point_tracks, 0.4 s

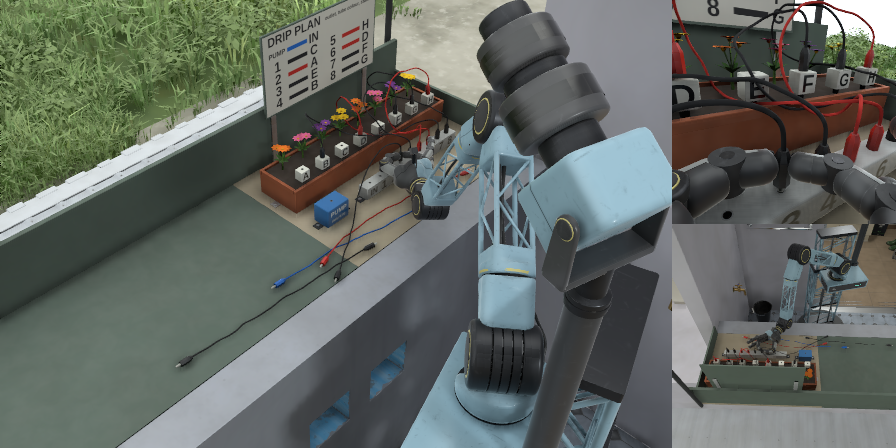R 192 -207 2225, -22 -56 80, 97 -16 16, 6, tips 0 -17 157, 30 96 176, 0 13 160, -30 94 176. Camera 2276, 0 -76 -65
0: (411.8, 174.1, 2.130)
1: (395.3, 154.0, 2.223)
2: (403.8, 152.8, 2.227)
3: (0.000, -0.017, 0.157)
4: (0.030, 0.096, 0.176)
5: (0.000, 0.013, 0.160)
6: (-0.030, 0.094, 0.176)

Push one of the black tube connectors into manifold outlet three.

0: (411.7, 175.8, 2.133)
1: (396.2, 155.6, 2.227)
2: (402.7, 154.6, 2.230)
3: (0.000, 0.000, 0.148)
4: (0.030, 0.095, 0.176)
5: (0.000, -0.014, 0.142)
6: (-0.030, 0.095, 0.177)
